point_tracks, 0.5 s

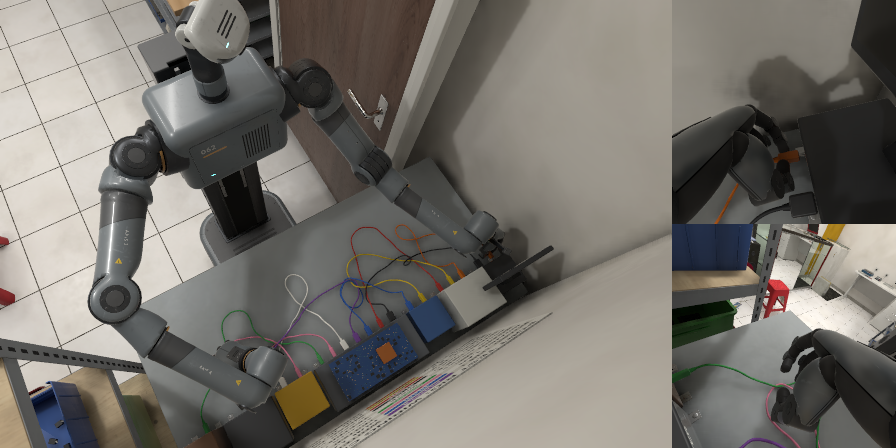R -276 378 1139, -15 56 81, -84 -51 20, 10, tips 17 28 107, 26 65 109, 6 44 75, -13 40 66. L 481 92 1401, -2 69 72, -67 53 -52, 0, tips 17 -34 107, 25 -56 109, 6 -45 63, -14 -43 56. Base. Camera 1342, 7 -35 -93
0: (226.1, 354.3, 1.042)
1: (232.8, 372.5, 1.136)
2: (223.7, 365.8, 1.142)
3: (0.017, 0.028, 0.107)
4: (0.026, 0.065, 0.109)
5: (0.006, 0.044, 0.075)
6: (-0.013, 0.040, 0.066)
10: (497.2, 226.1, 1.314)
11: (484.8, 253.7, 1.396)
12: (487.9, 250.1, 1.407)
13: (0.017, -0.034, 0.107)
14: (0.025, -0.056, 0.109)
15: (0.006, -0.045, 0.063)
16: (-0.014, -0.043, 0.056)
base: (0.000, 0.000, 0.000)

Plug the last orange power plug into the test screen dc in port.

0: (225.8, 354.7, 1.042)
1: (232.6, 372.8, 1.137)
2: (223.4, 366.1, 1.143)
3: (0.017, 0.028, 0.108)
4: (0.025, 0.065, 0.108)
6: (-0.013, 0.041, 0.066)
10: (498.1, 227.9, 1.312)
11: (485.8, 255.4, 1.393)
12: (488.9, 251.9, 1.404)
13: (0.022, -0.059, 0.092)
14: (0.023, -0.032, 0.088)
15: (0.006, -0.046, 0.062)
16: (-0.014, -0.043, 0.057)
